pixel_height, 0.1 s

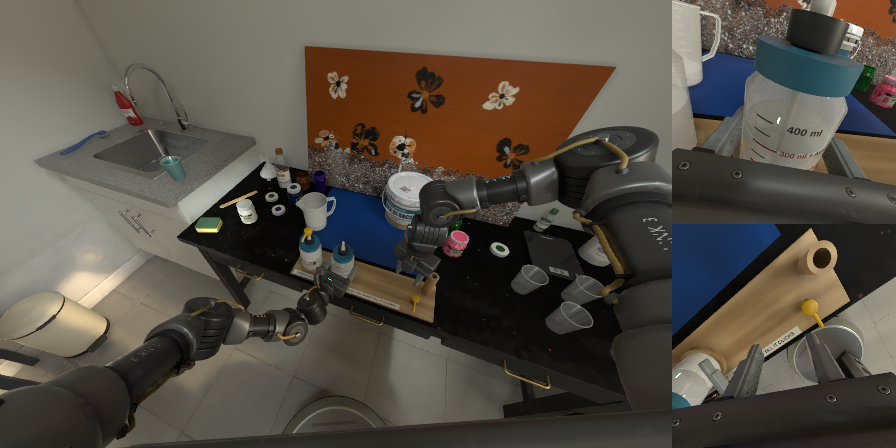R 220 602 362, 0 100 1, 71 0 -70, 51. L 29 689 465, 48 14 86, 87 0 -49, 79. Base. Head -3 46. Camera 747, 0 72 69, 100 0 0

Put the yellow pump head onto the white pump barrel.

R417284117500460499500 L343262059500500500496
